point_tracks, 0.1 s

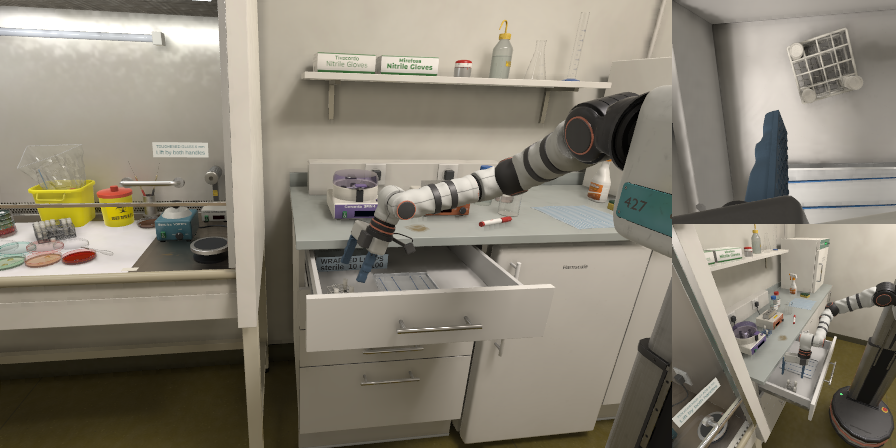R 63 132 976, -36 91 22, -35 -35 87, 96. Camera 1303, 3 -94 -33
0: (378.4, 232.6, 0.950)
1: (369.9, 286.8, 0.926)
2: (351.0, 265.3, 1.026)

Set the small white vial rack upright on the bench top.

0: (379.7, 231.9, 0.959)
1: (372.4, 285.6, 0.932)
2: (352.9, 265.4, 1.033)
